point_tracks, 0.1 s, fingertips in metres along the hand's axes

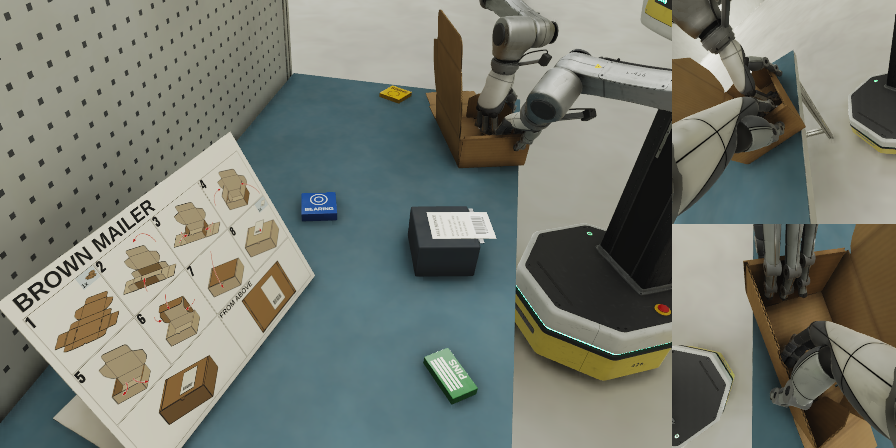R 434 -262 1353, 43 42 80, -65 76 -5, 42, tips 14 21 134, 25 80 135, 7 80 135, -11 80 131. L 413 -145 1191, 0 79 61, 9 61 -79, 22, tips 26 -88 116, 33 -124 127, 6 -129 136, -22 -137 124. Base. Camera 1540, 0 -77 -63
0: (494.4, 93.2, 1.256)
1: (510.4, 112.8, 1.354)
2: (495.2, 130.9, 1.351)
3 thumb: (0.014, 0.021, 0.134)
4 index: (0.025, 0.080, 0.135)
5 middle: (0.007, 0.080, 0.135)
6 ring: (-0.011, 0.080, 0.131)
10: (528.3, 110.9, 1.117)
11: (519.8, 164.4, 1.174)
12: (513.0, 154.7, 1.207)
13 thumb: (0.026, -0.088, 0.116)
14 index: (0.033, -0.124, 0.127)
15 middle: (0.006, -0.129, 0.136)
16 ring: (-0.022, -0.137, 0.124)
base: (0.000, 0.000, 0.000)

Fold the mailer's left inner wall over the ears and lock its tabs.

0: (492.8, 97.4, 1.265)
1: (511.8, 113.1, 1.362)
2: (492.6, 136.6, 1.359)
3 thumb: (0.014, 0.022, 0.133)
4 index: (0.027, 0.105, 0.134)
5 middle: (0.008, 0.092, 0.138)
10: (527.5, 111.1, 1.117)
11: (517.8, 162.4, 1.181)
12: (513.8, 156.9, 1.200)
13 thumb: (0.028, -0.095, 0.110)
14 index: (0.031, -0.114, 0.131)
15 middle: (0.006, -0.119, 0.139)
16 ring: (-0.022, -0.135, 0.124)
